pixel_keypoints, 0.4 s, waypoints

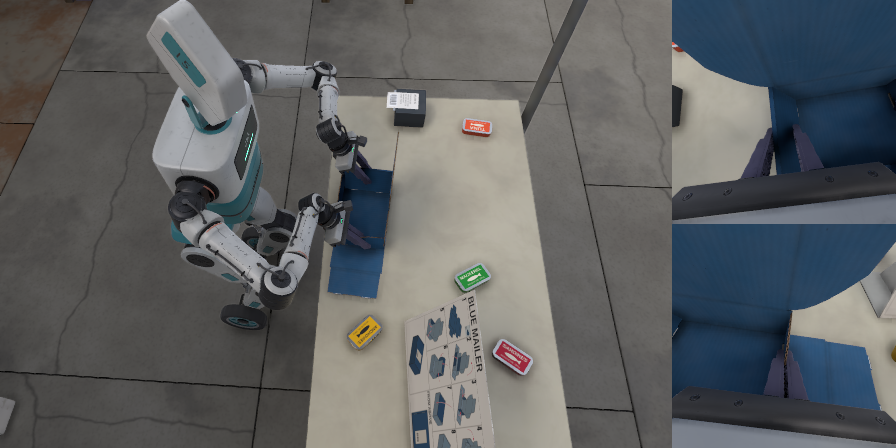R 96 64 1542, 64 45 62, -16 87 -47, 2. L 107 -164 1626, 50 44 75, -15 89 -42, 33. Base. Camera 2208, -3 -48 -87

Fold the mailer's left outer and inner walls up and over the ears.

R505504504529527503528532506 L513400506530430510531417503 B500500500
